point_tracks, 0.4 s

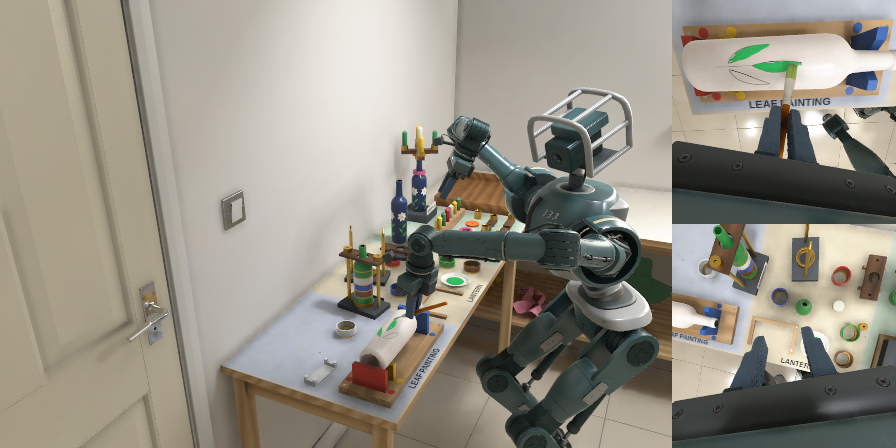R 323 -96 1828, -39 83 40, 8 -40 91, 40. L 192 222 1528, -7 88 47, 69 -30 66, 9. Base. Camera 1708, -4 -92 -38
0: (461.3, 156.5, 1.780)
1: (443.2, 194.8, 1.800)
2: (441.6, 187.8, 1.855)
10: (417.8, 271.0, 1.472)
11: (414.9, 308.8, 1.538)
12: (407.8, 313.4, 1.519)
base: (0.000, 0.000, 0.000)

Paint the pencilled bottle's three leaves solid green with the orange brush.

0: (461.3, 156.4, 1.780)
1: (443.2, 194.7, 1.800)
2: (441.6, 187.7, 1.855)
10: (417.8, 267.7, 1.468)
11: (413.8, 306.4, 1.532)
12: (408.9, 309.5, 1.518)
